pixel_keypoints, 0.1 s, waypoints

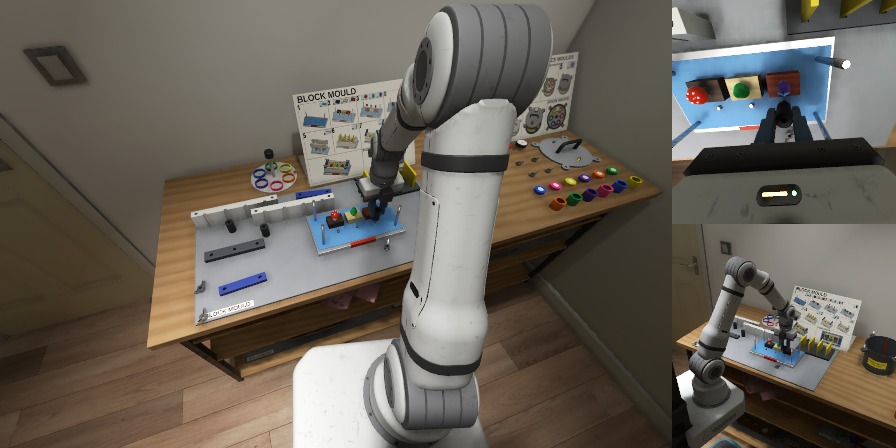R 120 -39 798, 0 64 77, 95 -23 20, 22. Base. Camera 678, 0 -63 -77

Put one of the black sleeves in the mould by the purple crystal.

R545436507534482508544479506 B501500500
